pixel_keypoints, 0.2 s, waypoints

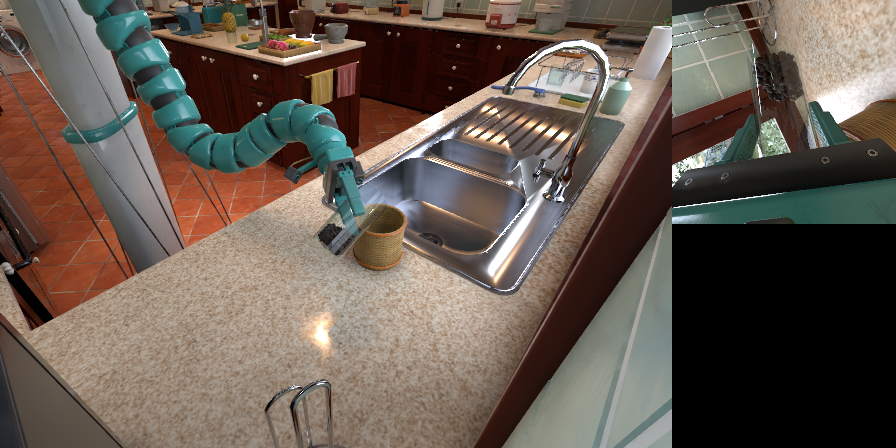R 33 -8 613, 29 86 -43, -9 47 88, 65. Camera 1397, -1 -79 -61

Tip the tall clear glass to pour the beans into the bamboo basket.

R501412512523469513515504491
